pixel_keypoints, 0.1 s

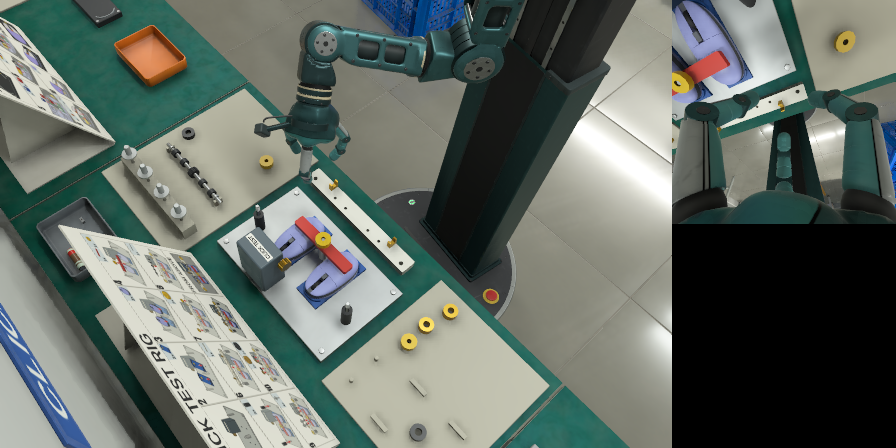R -45 -124 1150, -3 50 86, 20 -84 50, 66, tips 0 -42 153, 36 21 153, -36 21 153. Base. Camera 1051, 3 -50 -86

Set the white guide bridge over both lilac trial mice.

R476341500470431499481375501t500500500i500500500m500500500 B485499545
